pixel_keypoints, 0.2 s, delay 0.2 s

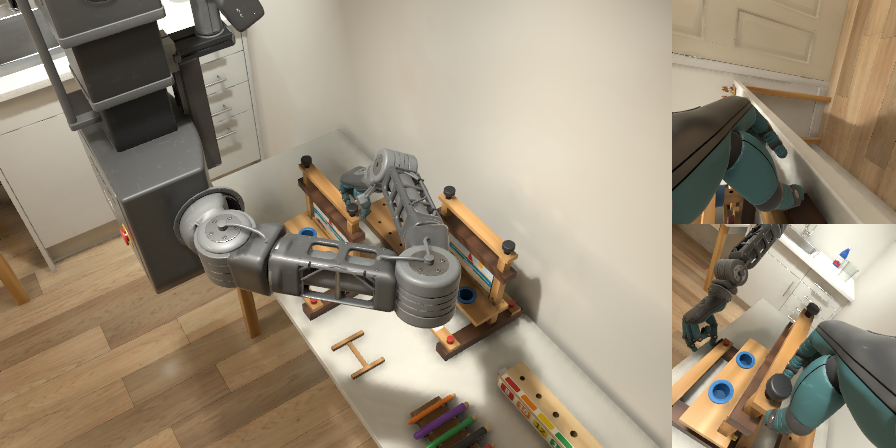R 44 -35 1480, 2 66 75, -61 -59 53, 22, tips 15 21 125, 15 72 126, 7 44 74, -10 41 66. L -184 126 1718, 65 42 63, -18 -72 67, 22, tips 16 -21 124, 15 -72 126, 7 -44 74, -10 -40 66. Base. Camera 1366, -3 -68 -73

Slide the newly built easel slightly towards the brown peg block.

R515430512523498506509481510t500500500i503507502m500500500r500500500 L398542500431558502434579499t493502500i500500500m500500500r500500500 B500500500
